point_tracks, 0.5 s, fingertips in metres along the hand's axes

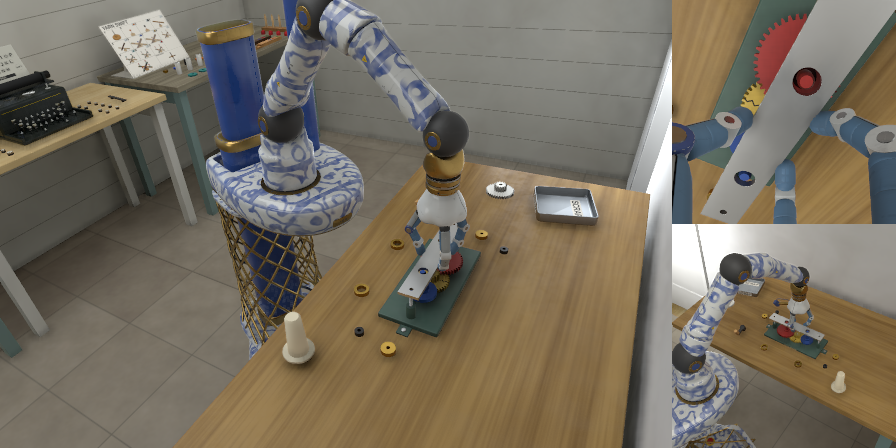R 201 58 910, 8 82 57, 85 24 -47, 49, tips 0 -36 147, 26 16 146, -26 17 146. Base. Camera 1504, -8 -82 -57
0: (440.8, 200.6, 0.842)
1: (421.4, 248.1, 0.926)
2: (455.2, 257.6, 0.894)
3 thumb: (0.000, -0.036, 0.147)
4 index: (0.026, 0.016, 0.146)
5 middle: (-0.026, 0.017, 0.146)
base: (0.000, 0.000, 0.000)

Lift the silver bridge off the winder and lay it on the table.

0: (439.5, 193.5, 0.835)
1: (423.5, 243.0, 0.916)
2: (450.2, 250.3, 0.891)
3 thumb: (0.000, -0.028, 0.145)
4 index: (0.025, 0.012, 0.145)
5 middle: (-0.025, 0.012, 0.145)
